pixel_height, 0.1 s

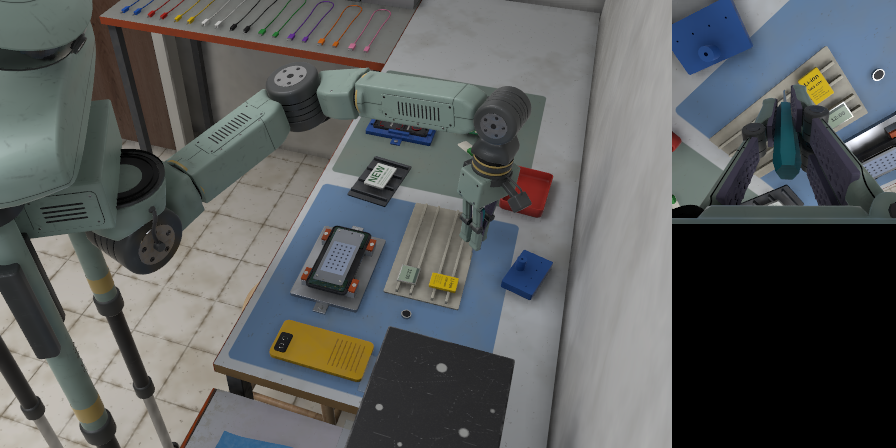R 240 804 824, -2 100 -1, -84 -2 -54, 12. Base. Camera 926, -1 69 73, 100 1 0

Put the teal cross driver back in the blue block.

R498231122500553499488 B500500500
